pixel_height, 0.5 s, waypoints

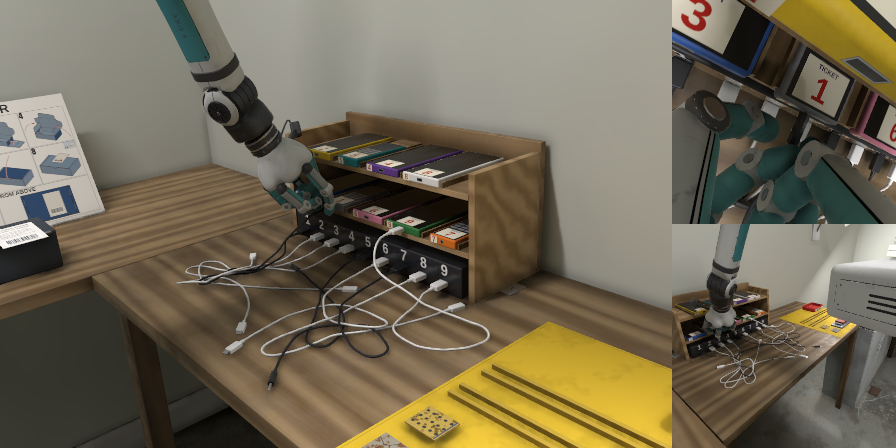R -57 375 1107, 50 85 18, 28 4 -96, 19, tips 0 -19 140, -21 7 89, 12 15 146, 15 2 113, 8 -6 116. Base. Camera 459, -2 34 94, 100 7 0

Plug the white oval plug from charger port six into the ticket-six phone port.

R318209084500500500517t500484505i501500504m504508500r497488488l506511487 B500500500
